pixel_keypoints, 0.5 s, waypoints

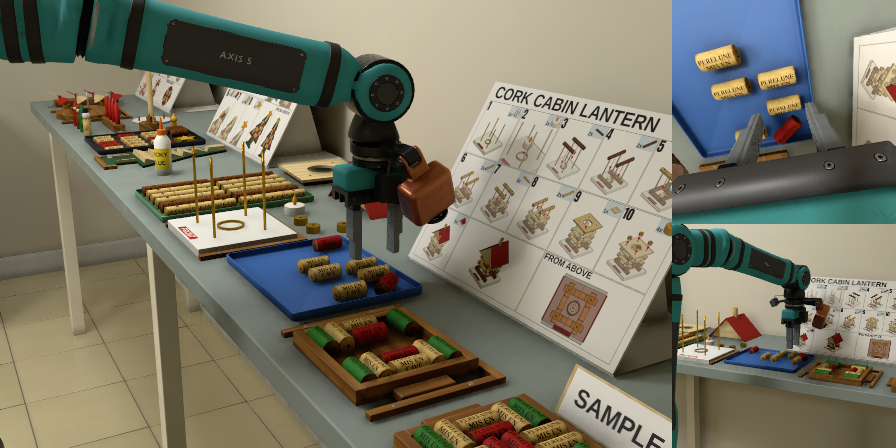R 54 32 1113, 0 95 31, 89 -15 44, 50. Camera 431, 0 -95 -31

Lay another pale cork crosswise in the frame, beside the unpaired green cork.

R538434507516561507558549507
